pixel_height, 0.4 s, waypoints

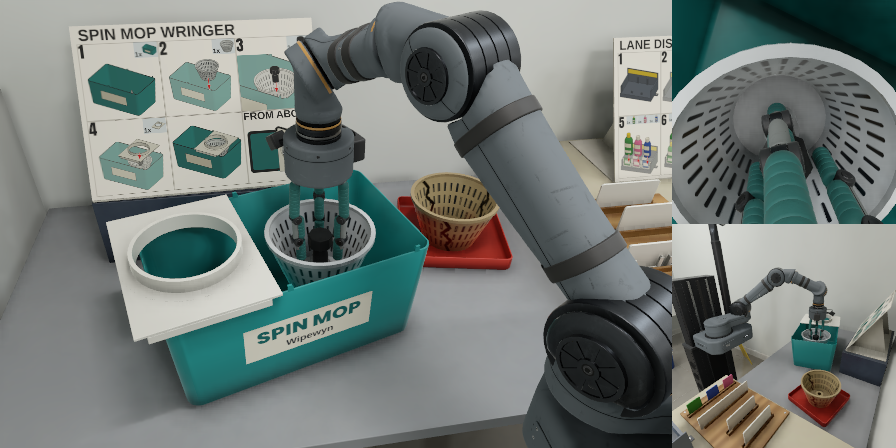R -17 547 683, 1 100 0, 3 0 -100, 51. Camera 691, 1 59 80, 100 -2 0

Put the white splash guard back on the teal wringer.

R315208215510462512500
